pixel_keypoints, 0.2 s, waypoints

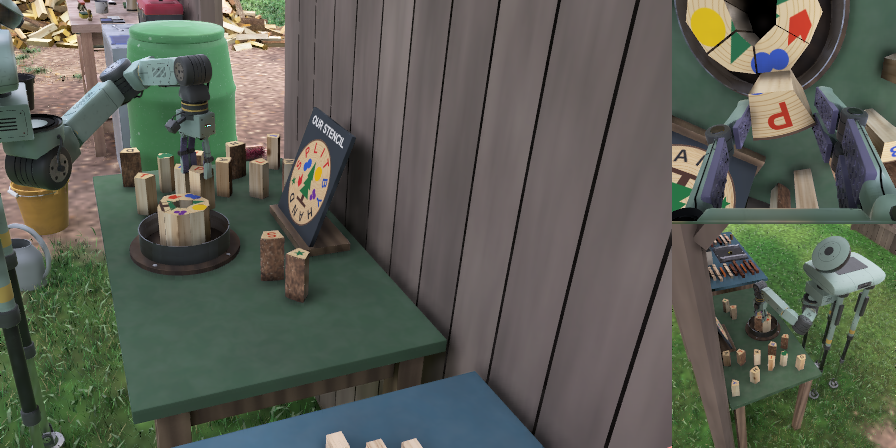R -345 -139 1586, -5 89 45, -80 -30 52, 56. Base. Camera 775, 4 -90 -44

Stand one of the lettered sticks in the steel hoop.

R361369510372443511354431509 B500500500
